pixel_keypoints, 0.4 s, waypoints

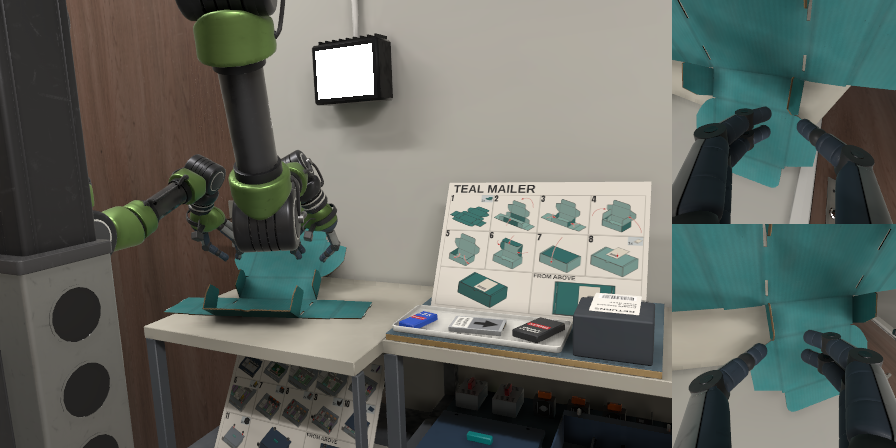R -58 72 1388, -14 77 63, -97 -22 5, 38, tips 0 -28 146, 12 30 147, -12 26 147. L -265 74 1448, 44 76 47, -87 25 41, 28, tips 0 23 146, 12 -22 147, -12 -22 147. Base. Camera 418, -6 -99 -16

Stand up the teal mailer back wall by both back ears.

R479485503484546503466540503t500506499i500493499m500495499 L369488500387546501404539499t500500500i500500500m500500500 B500500500
